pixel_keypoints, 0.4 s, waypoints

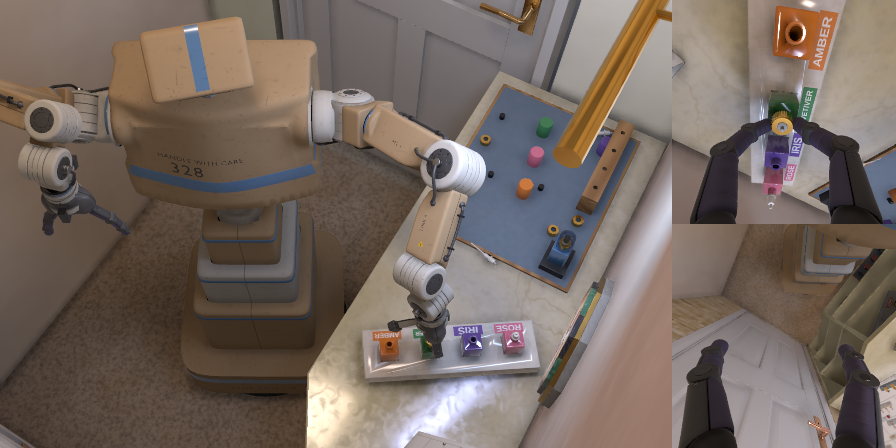R -479 11 1551, 2 47 88, 100 0 -2, 126, tips 0 -74 146, 0 74 147. L 204 244 1714, 12 45 88, -22 -86 47, 21, tips 0 17 146, 0 -20 146. Base. Camera 2571, -2 -47 -88

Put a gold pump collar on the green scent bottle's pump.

R232461500i500500500 L594640503594662500595680504t500492497i500513496 B500500500
